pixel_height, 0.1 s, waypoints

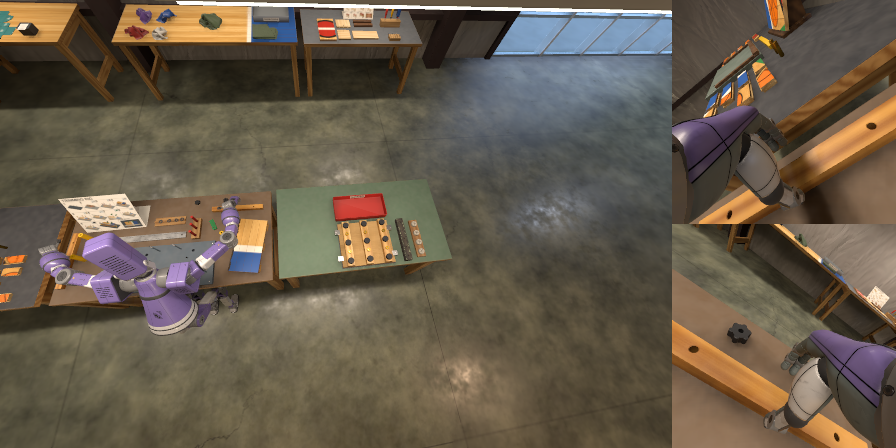R -698 1732 871, 0 100 0, -10 0 99, 64, tips 15 8 125, 21 86 126, 4 86 125, -12 87 122. L -1826 1733 408, 0 100 0, 99 0 11, 64, tips 15 -7 124, 21 -86 126, 4 -86 125, -12 -87 121. Base. Camera 1795, 7 92 39, 100 -7 0

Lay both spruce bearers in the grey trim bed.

R236206033500500500495t500501500i500498500m500498500r500498500 L066258032500501500495t500497500i500502500m500502500r500502500 B500500500
